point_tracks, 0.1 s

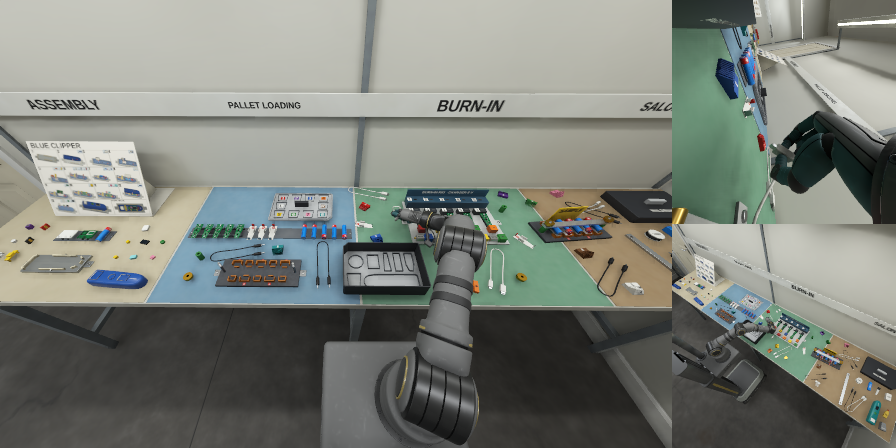R 239 -31 898, -30 -2 95, -85 -45 -27, 0, tips 13 30 90, 16 45 91, 6 38 53. Base. Head 0 48. Camera 698, 0 -67 -74
0: (413.6, 214.8, 0.783)
1: (396.6, 216.5, 0.900)
2: (392.7, 214.2, 0.895)
3: (0.013, 0.030, 0.090)
4: (0.016, 0.045, 0.091)
5: (0.006, 0.038, 0.053)
base: (0.000, 0.000, 0.000)
head: (0.000, 0.839)

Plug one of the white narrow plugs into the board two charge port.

0: (411.8, 219.6, 0.800)
1: (394.7, 220.6, 0.917)
2: (390.9, 218.5, 0.911)
3: (0.017, 0.045, 0.081)
4: (0.019, 0.031, 0.081)
